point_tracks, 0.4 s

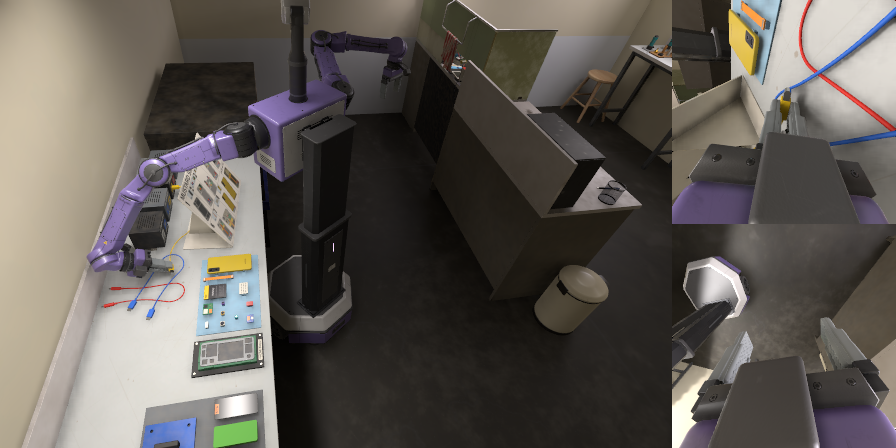R 258 -634 1816, -6 70 71, 69 -49 54, 94. L -615 157 1376, 72 20 67, -57 71 40, 12. Base. Camera 1154, 6 -70 -71
0: (392.7, 66.6, 1.731)
1: (381.2, 95.0, 1.785)
2: (395.7, 87.9, 1.846)
10: (131.2, 261.6, 1.296)
11: (164.9, 268.9, 1.383)
12: (168.3, 263.0, 1.370)
base: (0.000, 0.000, 0.000)

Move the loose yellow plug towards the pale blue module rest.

0: (392.7, 66.6, 1.731)
1: (381.1, 95.0, 1.785)
2: (395.7, 87.9, 1.846)
10: (131.3, 261.0, 1.305)
11: (164.7, 269.0, 1.390)
12: (168.0, 263.9, 1.378)
